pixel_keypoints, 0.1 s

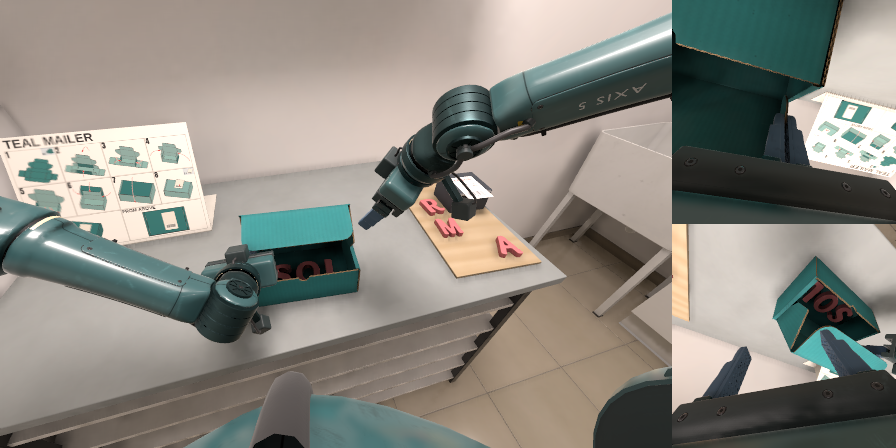R 78 -37 471, -29 34 89, -53 72 -45, 88. L -176 60 530, -19 -24 95, -97 17 -15, 2. Base. Head -9 41. Camera 1359, 0 -75 -66

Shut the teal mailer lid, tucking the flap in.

R566372501543419498526481474 L403581503410544504417542502 B500500500
